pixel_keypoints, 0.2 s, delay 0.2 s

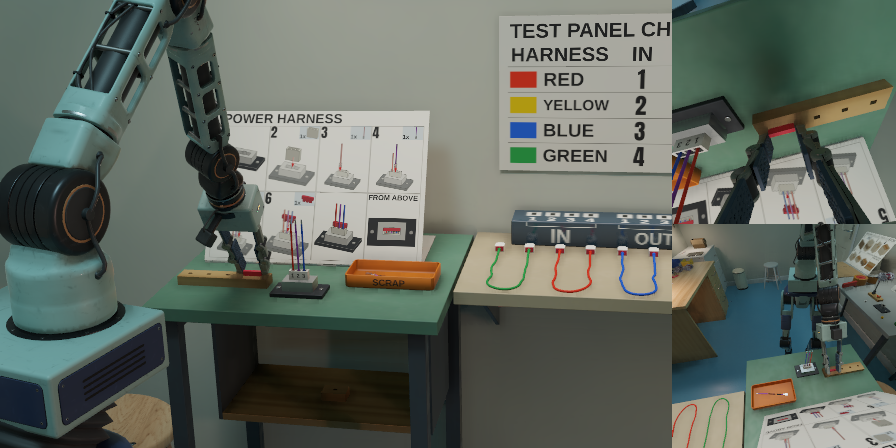R -152 68 2012, 17 63 76, -97 -3 24, 33. Base. Camera 699, -5 -95 -30

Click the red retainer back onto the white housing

R400483498426547499405546497 B500500500
